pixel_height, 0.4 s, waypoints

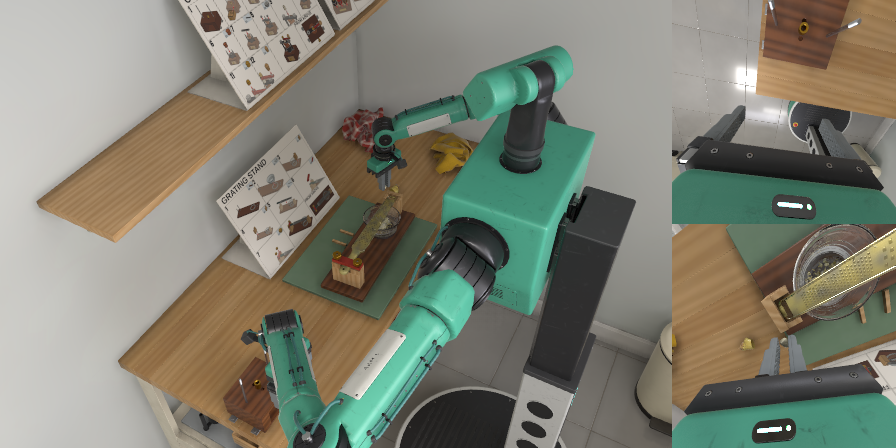R 81 1361 1582, 0 100 0, -72 0 -69, 13. L -170 1282 805, 1 100 0, 51 0 86, 110. Base. Camera 1483, -4 69 72, 100 6 0

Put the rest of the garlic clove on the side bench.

R373177088500554500499 L292383201500500500500 B500500500
